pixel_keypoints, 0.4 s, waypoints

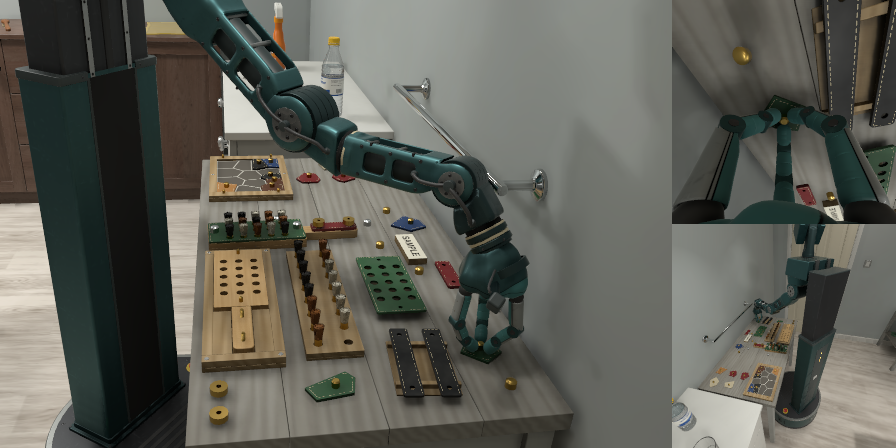R 215 171 952, -4 90 43, -76 -31 58, 11, tips 0 -13 153, 12 7 152, -13 7 152. Base. Camera 576, 5 -90 -43

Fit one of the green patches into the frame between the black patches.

R655566500656680496631663503t500494500i505503500m496503500 B500500500
